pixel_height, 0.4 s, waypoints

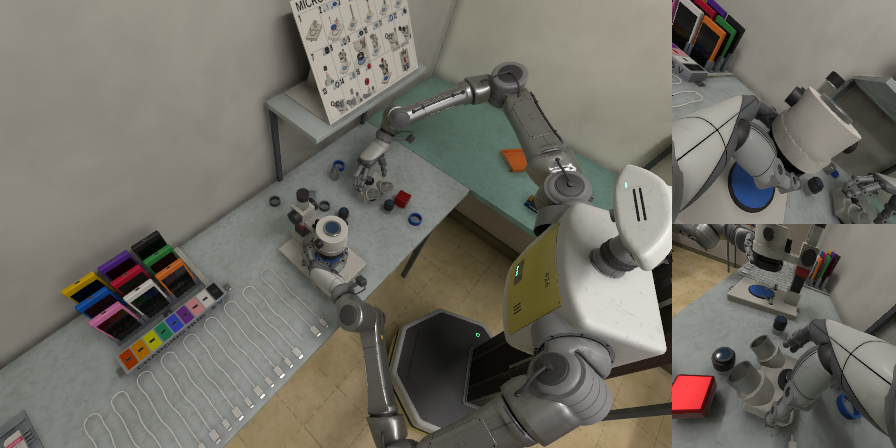R 195 924 806, 13 96 -23, -83 -2 -56, 104, tips 9 -10 133, 25 112 135, 7 113 136, -11 43 71. L 37 866 494, 18 25 95, 98 0 -18, 77, tips 11 -3 134, 26 -95 136, 7 -97 135, -11 -46 61. Base. Camera 995, 6 83 55, 100 -7 0

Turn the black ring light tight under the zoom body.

R371180071500501500499t500500500i500500500m500500500r500500500 L328246129502466500486t502471498i499513500m500513498r499499499 B500500500
